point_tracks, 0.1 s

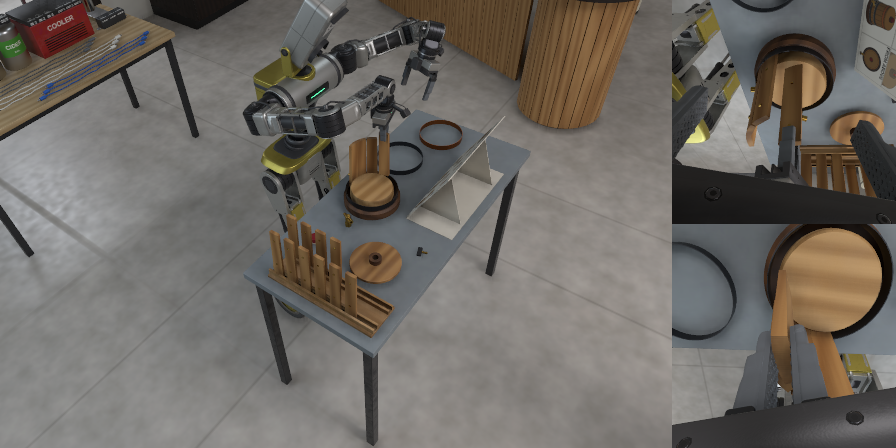R 171 -312 1963, 7 66 75, -38 71 -59, 11. L 280 -478 1963, -23 79 57, 54 59 -60, 110. Base. Camera 1499, -6 -68 -73
0: (383.2, 107.4, 1.873)
1: (384.7, 132.4, 1.972)
2: (381.8, 137.8, 1.954)
10: (424.8, 55.8, 1.894)
11: (425.6, 96.6, 1.924)
12: (402.5, 80.3, 2.001)
base: (0.000, 0.000, 0.000)

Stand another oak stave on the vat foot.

0: (381.2, 104.5, 1.891)
1: (382.7, 130.4, 1.986)
2: (380.3, 133.7, 1.975)
10: (424.7, 55.8, 1.894)
11: (425.5, 96.6, 1.924)
12: (402.5, 80.4, 2.001)
